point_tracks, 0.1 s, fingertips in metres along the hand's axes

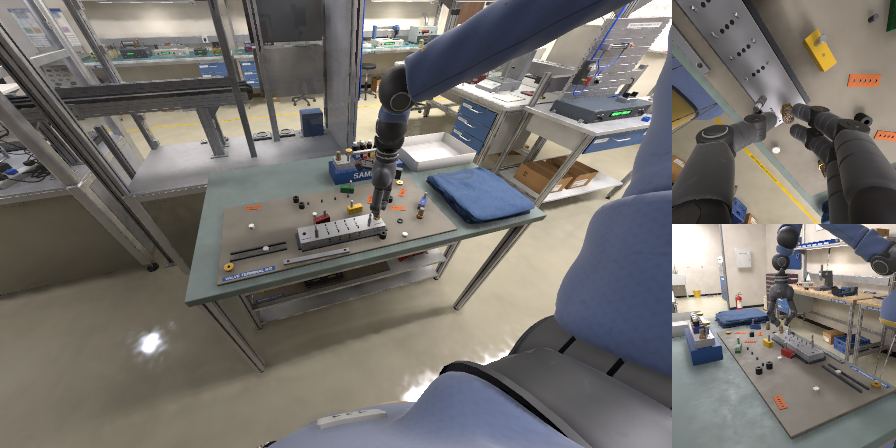R 139 -55 757, 0 72 69, 36 -65 67, 18, tips 0 -21 176, 15 19 178, -15 19 178. Base. Head -19 44. Camera 585, 0 -72 -70
0: (382.2, 175.0, 0.674)
1: (375.7, 210.0, 0.745)
2: (378.3, 203.1, 0.770)
3 thumb: (0.000, -0.021, 0.176)
4 index: (0.015, 0.019, 0.178)
5 middle: (-0.015, 0.019, 0.178)
base: (0.000, 0.000, 0.000)
head: (-0.332, 0.767)

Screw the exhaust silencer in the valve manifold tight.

0: (382.2, 176.9, 0.679)
1: (375.9, 211.6, 0.749)
2: (378.2, 204.5, 0.776)
4 index: (0.015, 0.020, 0.177)
5 middle: (-0.015, 0.020, 0.178)
